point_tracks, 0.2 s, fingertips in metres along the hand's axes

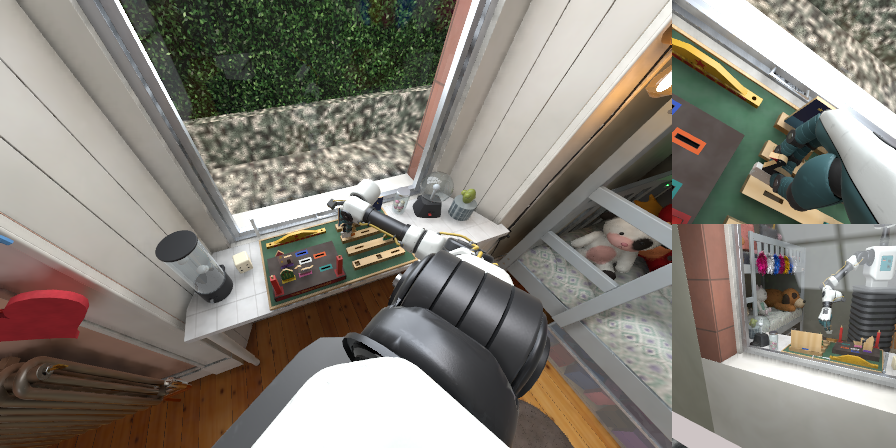R 43 17 862, 0 82 57, -31 -54 78, 1, tips 15 39 124, 24 54 125, 6 55 125, -10 42 56, -22 41 51. Base. Head -47 49. Camera 1547, 0 -65 -76
0: (347.0, 199.9, 0.794)
1: (347.1, 228.9, 0.854)
2: (345.2, 225.9, 0.870)
3 thumb: (0.015, 0.039, 0.124)
4 index: (0.024, 0.054, 0.125)
5 middle: (0.006, 0.055, 0.125)
6 ring: (-0.010, 0.042, 0.056)
7 little: (-0.022, 0.041, 0.051)
base: (0.000, 0.000, 0.000)
head: (-0.822, 0.852)

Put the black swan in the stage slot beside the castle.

0: (332.2, 205.1, 0.805)
1: (333.2, 235.3, 0.851)
2: (331.6, 232.8, 0.868)
3 thumb: (0.017, 0.056, 0.118)
4 index: (0.022, 0.046, 0.121)
5 middle: (0.006, 0.048, 0.122)
7 little: (-0.021, 0.041, 0.052)
head: (-0.820, 0.852)
